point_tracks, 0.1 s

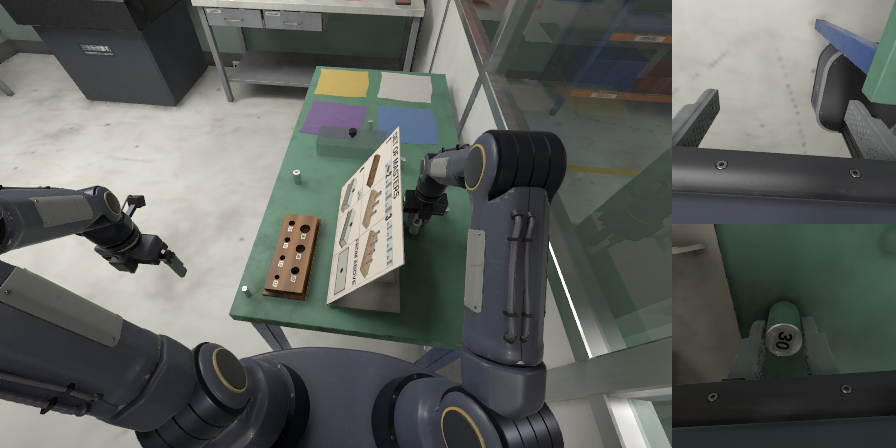R 243 -3 850, 0 58 81, 99 9 -7, 29. L -418 106 656, 0 59 81, 100 7 -5, 110. Base. Head 5 54. Camera 1579, 0 -59 -81
0: (425.8, 195.9, 0.753)
1: (407.2, 221.4, 0.852)
2: (423.7, 222.9, 0.848)
10: (124.5, 240.9, 0.559)
11: (182.7, 270.6, 0.653)
12: (129.0, 266.3, 0.660)
base: (0.000, 0.000, 0.000)
head: (0.086, 0.944)

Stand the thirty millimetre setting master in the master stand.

0: (426.4, 194.9, 0.748)
1: (409.4, 220.9, 0.847)
2: (422.3, 222.0, 0.844)
head: (0.083, 0.943)
